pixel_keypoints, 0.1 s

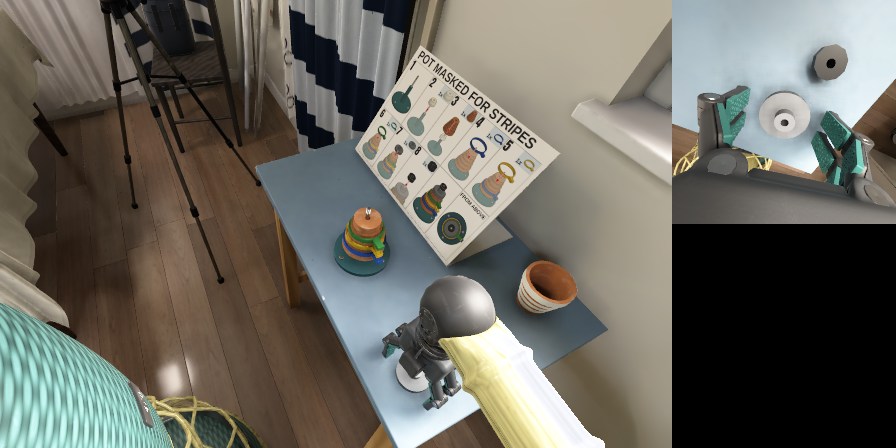R 135 252 617, -5 63 78, 59 65 -49, 90. Camera 1413, 4 -62 -78

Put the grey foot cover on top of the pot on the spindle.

R595678500564692485592743516
